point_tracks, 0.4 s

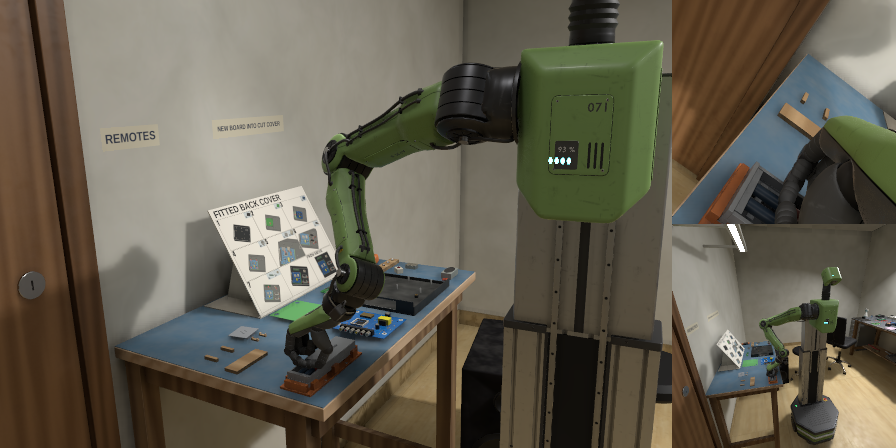R -55 280 1089, 0 97 23, -88 -11 47, 0, tips 17 40 105, 20 51 107, 6 44 68, -10 41 61. Base. Camera 534, -3 -98 -22
0: (305.7, 309.6, 1.061)
1: (311.1, 369.2, 1.084)
2: (302.3, 366.8, 1.093)
3: (0.017, 0.040, 0.105)
4: (0.020, 0.051, 0.107)
5: (0.006, 0.044, 0.068)
6: (-0.010, 0.041, 0.061)
base: (0.000, 0.000, 0.000)

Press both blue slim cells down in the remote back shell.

0: (305.4, 314.6, 1.063)
1: (310.9, 374.0, 1.086)
2: (302.0, 371.7, 1.095)
3: (0.018, 0.046, 0.102)
4: (0.021, 0.045, 0.103)
5: (0.006, 0.044, 0.066)
6: (-0.010, 0.041, 0.059)
